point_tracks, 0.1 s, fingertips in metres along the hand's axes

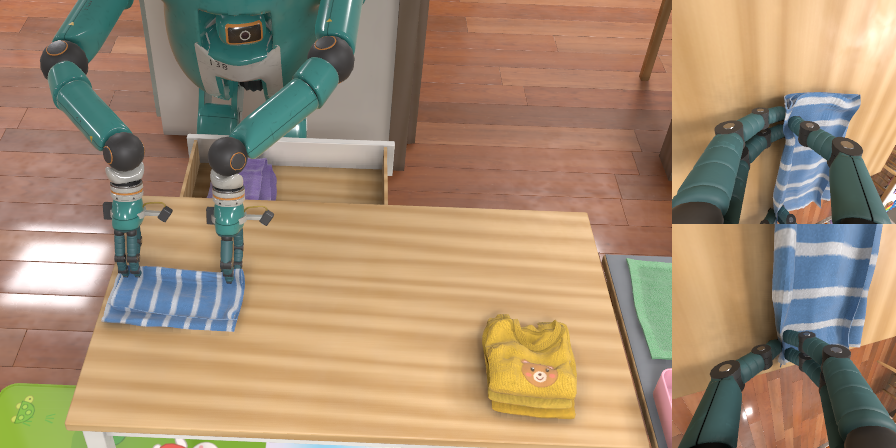R -394 84 1647, -3 92 38, -2 38 -92, 0, tips 0 -11 146, 12 6 147, -12 7 148. L -203 93 1641, -3 92 38, -4 38 -92, 1, tips 0 13 145, 12 -6 145, -12 -4 146. Base. Camera 1993, 2 -73 -68
0: (127.2, 208.9, 1.600)
1: (132.5, 264.4, 1.656)
2: (130.0, 268.8, 1.637)
3 thumb: (0.000, -0.011, 0.146)
4 index: (0.012, 0.006, 0.147)
5 middle: (-0.012, 0.007, 0.148)
10: (228.1, 213.8, 1.594)
11: (228.6, 273.9, 1.631)
12: (230.2, 269.2, 1.650)
13 thumb: (0.000, 0.013, 0.145)
14 index: (0.012, -0.006, 0.145)
15 middle: (-0.012, -0.004, 0.146)
base: (0.000, 0.000, 0.000)

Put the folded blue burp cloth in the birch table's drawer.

0: (127.4, 203.0, 1.600)
1: (132.3, 259.3, 1.653)
2: (129.8, 263.5, 1.635)
3 thumb: (0.000, 0.005, 0.139)
4 index: (0.012, -0.006, 0.142)
5 middle: (-0.012, -0.007, 0.141)
10: (229.2, 207.1, 1.595)
11: (229.5, 267.9, 1.629)
12: (231.1, 263.6, 1.647)
13 thumb: (0.000, 0.002, 0.139)
14 index: (0.012, 0.001, 0.142)
15 middle: (-0.012, 0.006, 0.141)
